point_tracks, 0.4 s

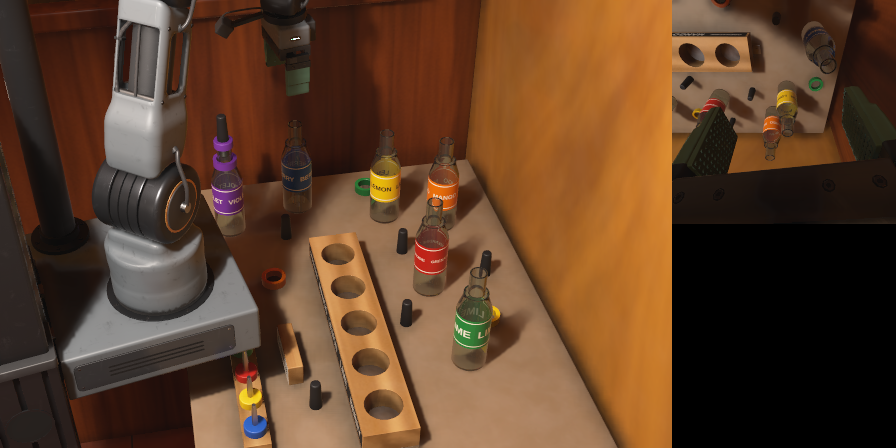R -83 -255 1648, 0 78 63, -37 -58 72, 94. Base. Camera 1178, 0 -78 -63
0: (283.5, 5.6, 1.572)
1: (297.5, 87.5, 1.606)
2: (274.8, 55.6, 1.689)
base: (0.000, 0.000, 0.000)

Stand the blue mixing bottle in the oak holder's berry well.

0: (290.0, 33.8, 1.660)
1: (299.1, 105.2, 1.709)
2: (285.2, 84.8, 1.762)
